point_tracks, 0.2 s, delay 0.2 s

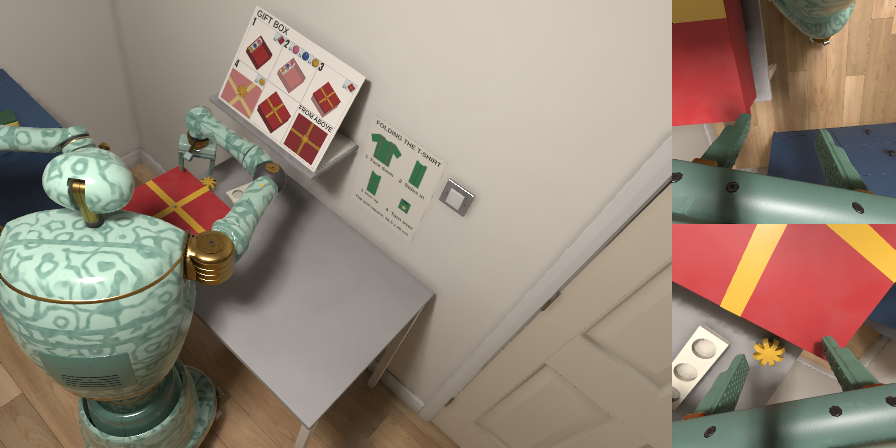R -455 -181 1592, -27 60 75, -96 -14 -23, 80. L -701 -80 1412, -16 62 76, -86 29 -42, 70. Base. Camera 2097, 16 -62 -77
0: (197.6, 140.6, 1.502)
1: (211.1, 170.1, 1.604)
2: (179.4, 164.9, 1.581)
10: (82.6, 165.7, 1.320)
11: (75.3, 199.6, 1.393)
12: (108.6, 191.2, 1.431)
base: (0.000, 0.000, 0.000)

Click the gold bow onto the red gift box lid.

0: (197.8, 139.4, 1.506)
1: (211.9, 170.0, 1.604)
2: (181.2, 162.3, 1.591)
10: (82.6, 165.8, 1.320)
11: (75.3, 199.7, 1.393)
12: (108.6, 191.3, 1.431)
